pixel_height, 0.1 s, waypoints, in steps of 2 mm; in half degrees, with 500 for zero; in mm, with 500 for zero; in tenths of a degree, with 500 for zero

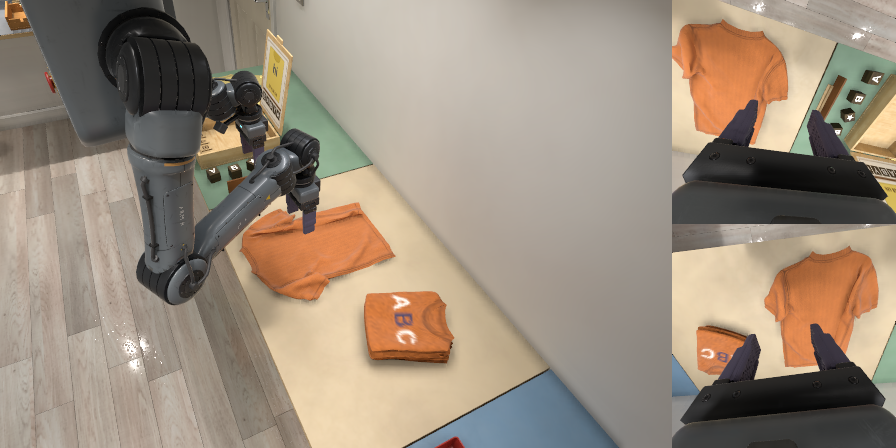R -51 790 797, 0 100 0, -52 0 85, 71. L -197 789 1037, 0 100 0, -52 0 85, 70. Base. Camera 1861, 3 71 70, 100 -5 0

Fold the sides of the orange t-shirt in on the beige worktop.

R300217536500499500500 L253156536500499500500 B532423633
